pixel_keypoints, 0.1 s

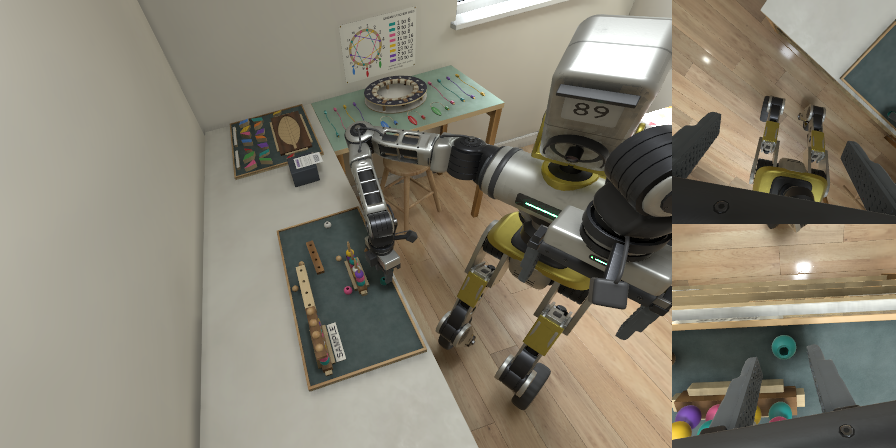R 141 143 985, 15 68 72, 43 61 -67, 42. L 308 97 435, 15 68 72, -67 -47 58, 110. Base. Camera 891, -15 -68 -72

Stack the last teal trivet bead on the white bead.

R544536506541563505552585505 B500500500
